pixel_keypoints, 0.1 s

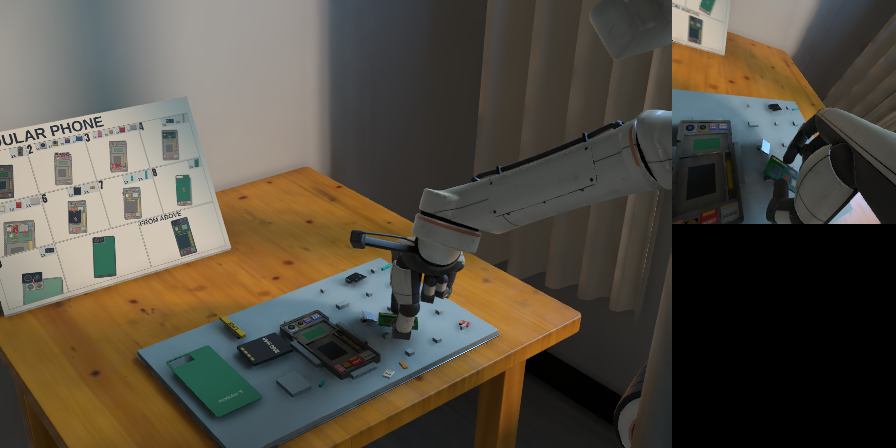R 97 156 1304, -13 88 46, 4 -46 89, 14, tips 24 42 155, 25 91 156, 9 63 90, -14 58 81, -31 58 73. Camera 1511, 0 -89 -45

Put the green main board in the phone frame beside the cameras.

R565543495552644501554635491t501505498i501495498m500501500r500501499l500500499
